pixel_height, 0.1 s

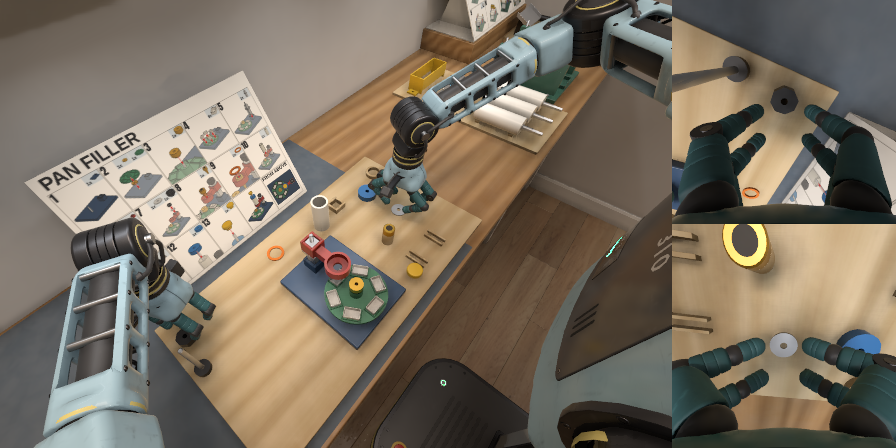R 125 577 495, 0 100 0, -83 0 56, 31, tips 19 -24 109, 19 23 109, -19 23 109, -19 -23 109. L -282 553 220, 0 100 -1, -94 0 33, 41, tips 18 29 131, 19 -29 131, -19 -29 131, -19 29 131. Base. Camera 608, -3 79 61, 100 3 0

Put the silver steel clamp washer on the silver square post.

R398205024500500500501t500500500i500500500m500500500r500500500 L185318055500500500501i500500500m500500499r500499500 B500500500
